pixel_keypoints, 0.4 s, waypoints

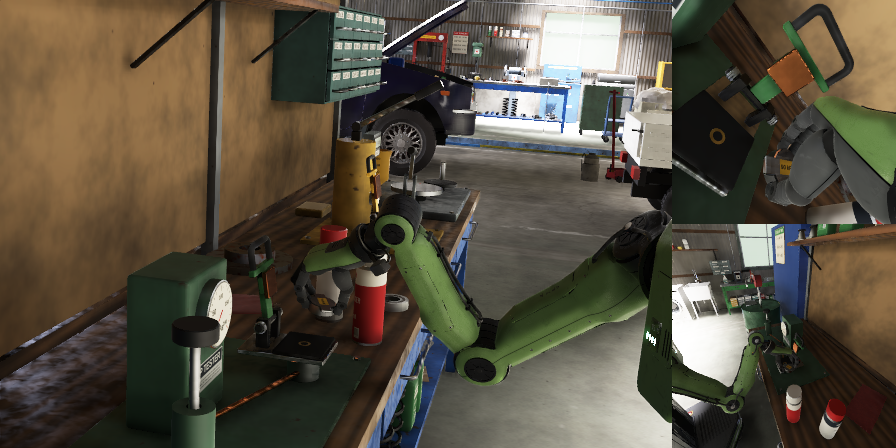R -26 136 1432, -10 82 57, -95 -25 20, 41, tips 15 18 124, 21 72 125, 4 75 125, -13 73 121. Camera 552, 6 -97 -22

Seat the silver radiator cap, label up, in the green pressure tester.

R481541453487634456460628448t500523495i500487497m500492498r500499500
